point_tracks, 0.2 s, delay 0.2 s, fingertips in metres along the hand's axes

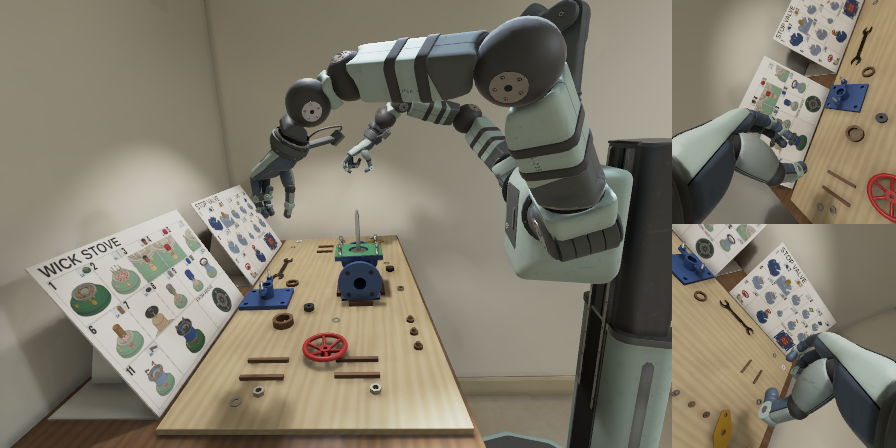R 75 -171 1139, 6 97 25, -99 4 11, 28, tips 13 12 91, 13 67 91, 5 37 62, -8 34 56. L -107 -23 613, 7 97 25, 86 7 -50, 30, tips 12 -18 104, 20 -60 105, 5 -61 106, -8 -34 55. Base. Camera 417, -6 -97 -24
0: (355.5, 136.1, 1.109)
1: (364.2, 172.2, 1.136)
2: (350.1, 172.9, 1.142)
3 thumb: (0.013, 0.012, 0.091)
4 index: (0.013, 0.067, 0.091)
5 middle: (0.005, 0.037, 0.062)
6 ring: (-0.008, 0.034, 0.056)
10: (268.7, 142.9, 0.584)
11: (287.3, 210.9, 0.601)
12: (266.0, 209.6, 0.626)
13 thumb: (0.012, -0.018, 0.104)
14 index: (0.020, -0.060, 0.105)
15 middle: (0.005, -0.061, 0.106)
16 ring: (-0.008, -0.034, 0.055)
base: (0.000, 0.000, 0.000)

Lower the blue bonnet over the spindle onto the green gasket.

0: (355.3, 137.1, 1.117)
1: (364.0, 172.9, 1.144)
2: (350.0, 173.6, 1.149)
3 thumb: (0.013, 0.011, 0.091)
6 ring: (-0.008, 0.034, 0.055)
10: (269.6, 142.5, 0.592)
11: (288.1, 209.7, 0.608)
12: (266.9, 208.7, 0.633)
13 thumb: (0.013, -0.017, 0.104)
14 index: (0.020, -0.061, 0.105)
base: (0.021, -0.071, -0.001)
